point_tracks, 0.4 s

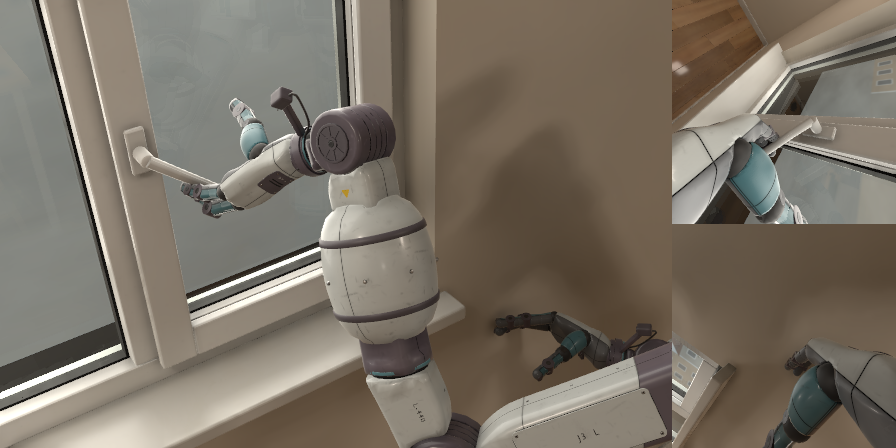R 361 241 1622, -94 26 -22, -33 -54 77, 119, tips 21 -14 152, 30 130 154, 6 130 155. L -171 -108 1199, -54 -43 73, 51 -85 -12, 111, tips 22 7 153, 28 -129 153, 5 -119 155. Camera 1999, -6 -84 -54
0: (574.8, 328.9, 1.648)
1: (539.4, 371.2, 1.568)
2: (503.3, 324.2, 1.676)
3: (0.021, -0.014, 0.152)
4: (0.030, 0.130, 0.154)
5: (0.006, 0.130, 0.155)
10: (255.1, 180.0, 1.112)
11: (238.1, 108.0, 1.191)
12: (193.6, 186.5, 1.207)
13: (0.022, 0.007, 0.153)
14: (0.028, -0.129, 0.153)
15: (0.005, -0.119, 0.155)

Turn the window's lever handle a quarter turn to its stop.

0: (576.8, 328.7, 1.650)
1: (541.7, 370.9, 1.570)
2: (505.4, 324.0, 1.677)
10: (257.0, 144.1, 1.091)
11: (229.2, 74.3, 1.161)
12: (206.8, 151.1, 1.196)
14: (0.030, -0.091, 0.158)
15: (0.007, -0.119, 0.155)
